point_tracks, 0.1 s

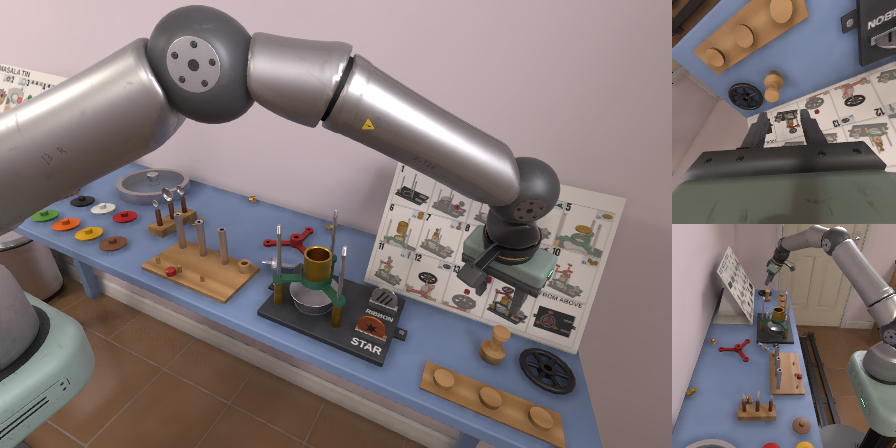R 264 118 544, 21 71 68, -68 -39 62, 46. Base. Camera 490, 9 -85 -51
0: (507.4, 246.9, 0.462)
1: (518.0, 306.5, 0.523)
2: (477.9, 285.2, 0.564)
base: (0.000, 0.000, 0.000)

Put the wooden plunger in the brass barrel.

0: (518.1, 267.3, 0.470)
1: (528.2, 323.8, 0.530)
2: (490.5, 298.6, 0.574)
